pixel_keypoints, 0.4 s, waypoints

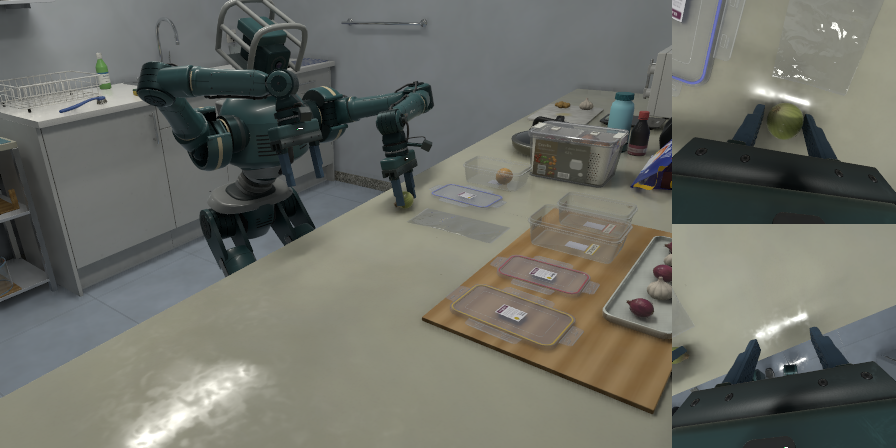R -69 -105 1215, 23 96 17, -76 28 -58, 70. L 191 -71 1471, 23 94 26, -58 35 -74, 53. Base. Camera 569, -4 -91 -41

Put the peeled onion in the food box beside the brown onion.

R456350500 L560396500563465502574454498 B500500500
